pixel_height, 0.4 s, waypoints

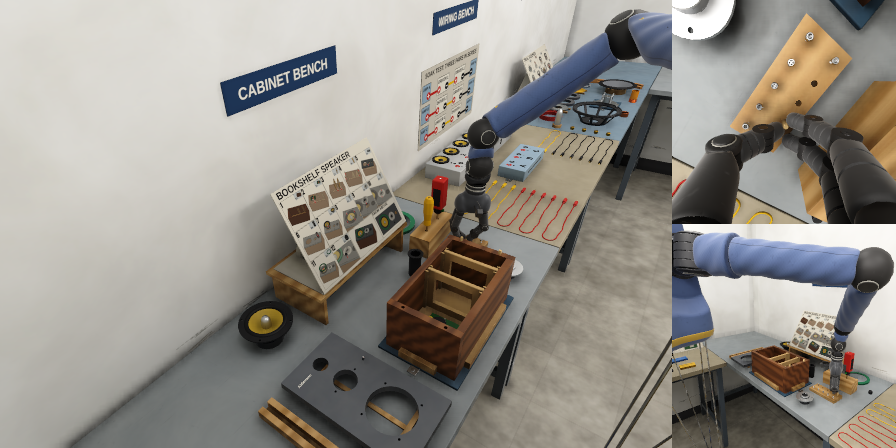R 386 851 1151, -4 100 0, -100 -4 8, 0, tips 0 -11 176, 15 12 178, -15 8 177. Base. Camera 890, -3 56 83, 100 6 0

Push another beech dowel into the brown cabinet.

R465234044t500505498i500495498m500498499 B500500500
